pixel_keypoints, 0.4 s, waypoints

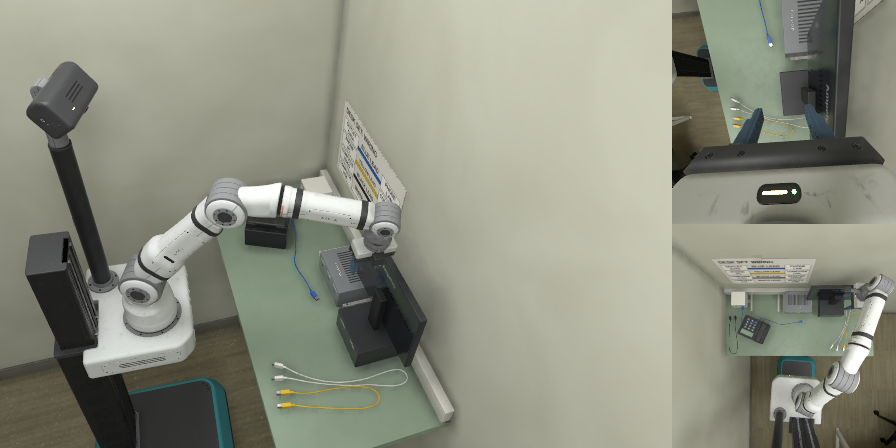R 79 113 1460, -18 55 81, 93 -17 32, 60. Base. Camera 1458, 10 -71 -70

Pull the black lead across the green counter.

R510512521494549523510544516 B500500500
